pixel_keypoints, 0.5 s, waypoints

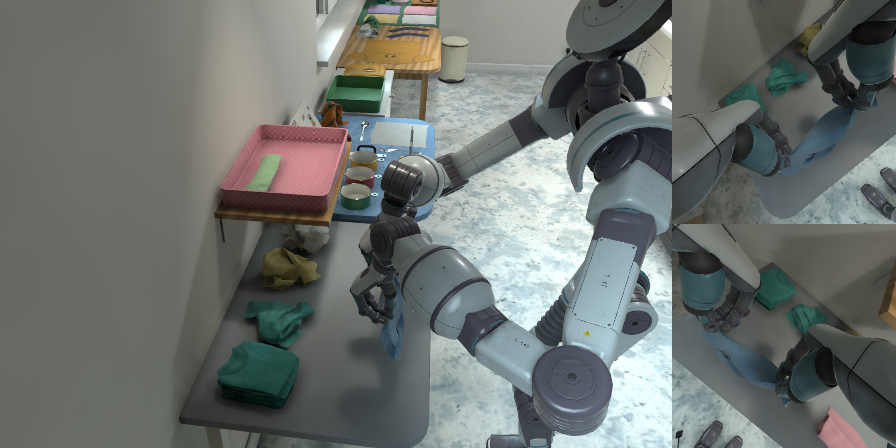R 144 122 1493, 41 79 46, -91 36 19, 0, tips 22 46 154, 30 66 155, 6 63 155. L 121 212 1364, 41 79 45, 86 -17 -47, 0, tips 21 -54 153, 30 -71 154, 6 -63 154. Base. Camera 1892, -1 -83 -56

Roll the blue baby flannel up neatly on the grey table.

R535514500555565500548569500t500512496i499492496m500497499 L528575500551629500543631500t501495498i500505498m500501499 B500500500
